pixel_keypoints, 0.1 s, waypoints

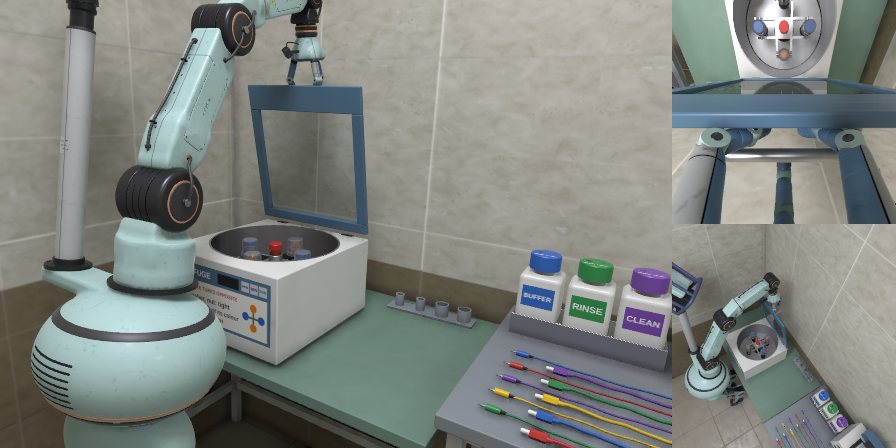R -73 -360 1334, 4 93 36, -46 -30 83, 35, tips 0 -25 146, 21 14 146, -22 13 147. Base. Camera 1296, 4 -97 -24

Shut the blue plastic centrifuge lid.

R453243454458315446450314454t500500500i502499501m500500500 B500500500
